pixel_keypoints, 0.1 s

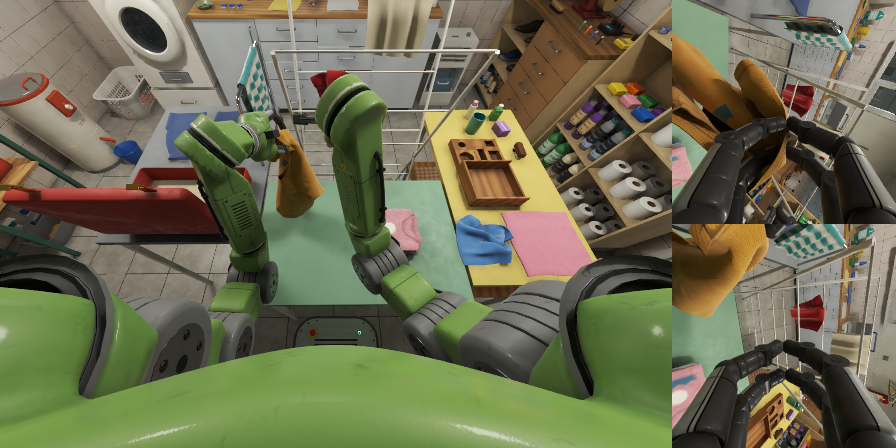R 5 -236 533, -6 -37 93, 3 -93 -37, 0, tips 19 -7 146, 18 6 146, -18 8 145, -18 -6 145. L -147 -227 554, 14 -46 88, -20 -88 -43, 0, tips 18 9 145, 18 -6 143, -18 -7 144, -18 7 144. Base. Head 0 62. Camera 1603, 0 -47 -88

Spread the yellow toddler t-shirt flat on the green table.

R505347500t500504499i500497499m500497499r500502499 L418371500t500480489i500528482m500528482r500472482 B500500500
